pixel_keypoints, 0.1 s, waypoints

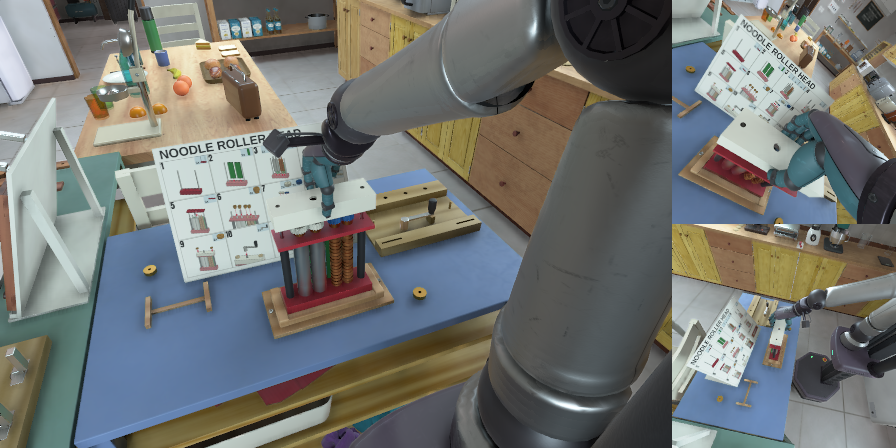R -28 -45 689, -1 76 65, -36 -61 70, 52, tips 16 12 125, 21 80 126, 4 80 125, -12 80 122, -27 94 108. Base. Camera 645, -3 -79 -61

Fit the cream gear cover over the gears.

R483371505489477512479449497t500520497i500492499m500493499r499496500l500501499 B500501500
